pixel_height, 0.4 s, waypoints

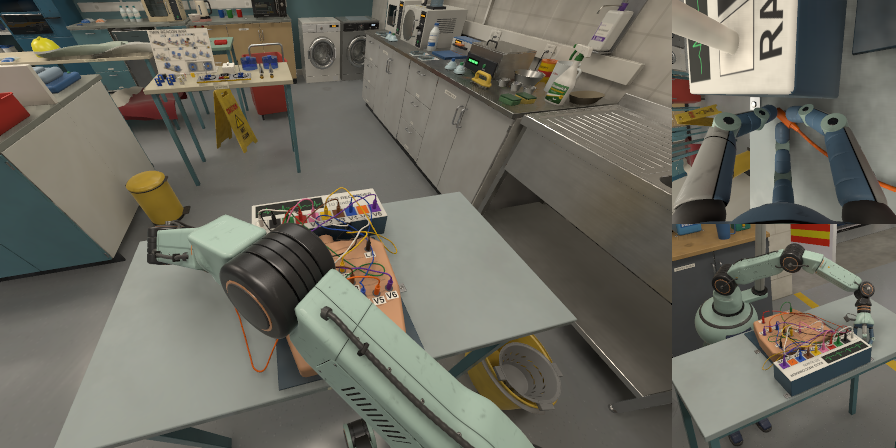R -267 572 485, 29 71 64, -29 70 -65, 13, tips 0 -18 147, 12 5 145, -12 4 146. Base. Head -13 46. Camera 587, 0 72 70, 100 0 0

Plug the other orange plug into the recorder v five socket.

R245238023499501500487t500500500i495500499m505501499 B500500500 E500500
